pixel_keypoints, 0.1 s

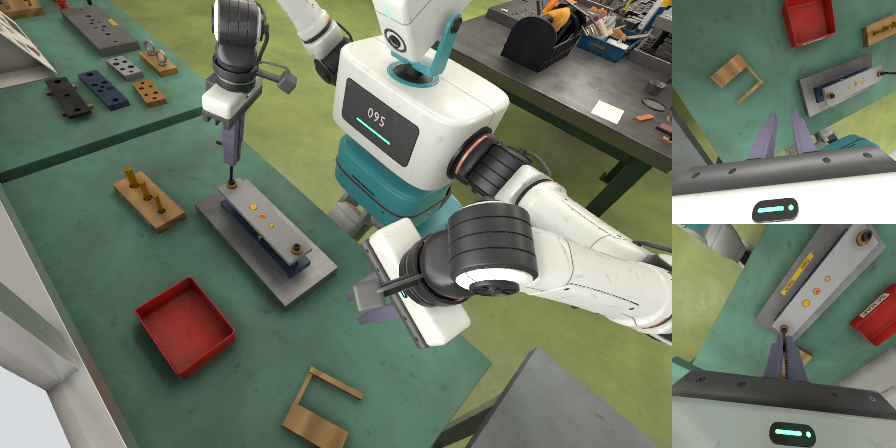R -207 -134 700, -26 59 77, -28 71 -64, 6. L 37 116 504, -33 37 87, -47 -86 19, 26. Base. Camera 647, 12 -64 -76

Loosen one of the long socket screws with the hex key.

R399325499399396497394406502 L566591500 B500500500
